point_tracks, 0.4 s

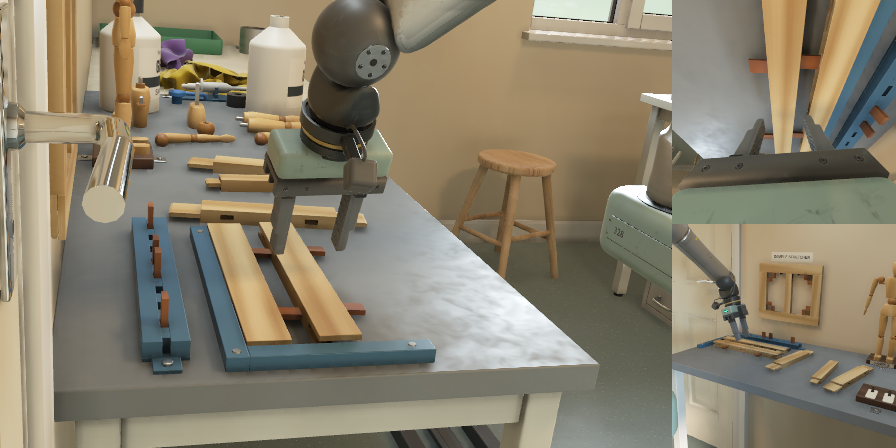R -27 14 830, -20 77 61, -93 4 -36, 56. Camera 1121, 9 -94 -32
0: (331.7, 140.1, 0.757)
1: (342.9, 235.3, 0.844)
2: (273.2, 238.9, 0.817)

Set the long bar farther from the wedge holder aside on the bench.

0: (326.4, 154.3, 0.765)
1: (341.2, 249.0, 0.849)
2: (270.4, 249.8, 0.827)
